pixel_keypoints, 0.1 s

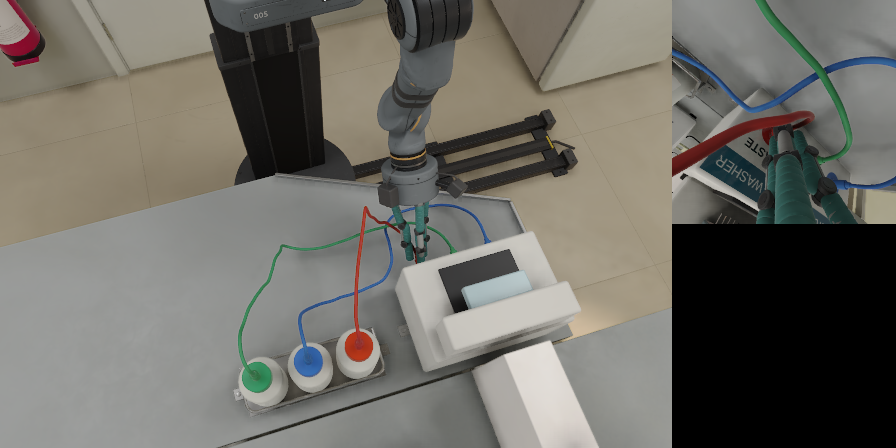R 162 60 1011, 16 85 50, -21 -47 86, 18. Base. Camera 1023, -1 -38 -92

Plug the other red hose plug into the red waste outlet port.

R574464503585552498576536504 B500500500
